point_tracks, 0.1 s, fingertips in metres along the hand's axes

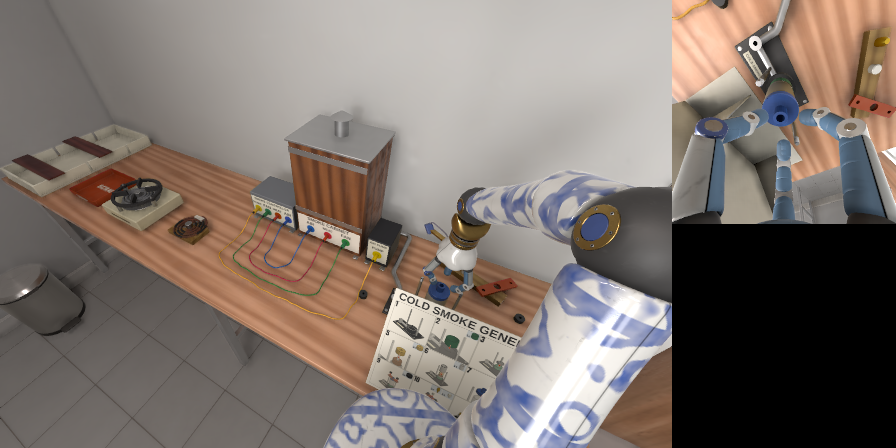R 284 144 735, 2 71 70, 100 -5 3, 41, tips 0 -29 146, 24 14 146, -24 14 146. Base. Camera 1609, 0 -73 -69
0: (457.9, 248.4, 0.651)
1: (433.1, 279.3, 0.734)
2: (456.2, 277.9, 0.736)
3 thumb: (0.000, -0.029, 0.146)
4 index: (0.024, 0.014, 0.146)
5 middle: (-0.024, 0.014, 0.146)
base: (0.000, 0.000, 0.000)

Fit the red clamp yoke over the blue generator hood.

0: (467.8, 243.2, 0.636)
1: (438.9, 274.5, 0.723)
2: (469.3, 267.4, 0.731)
3 thumb: (0.000, -0.040, 0.146)
4 index: (0.035, 0.020, 0.146)
5 middle: (-0.034, 0.019, 0.146)
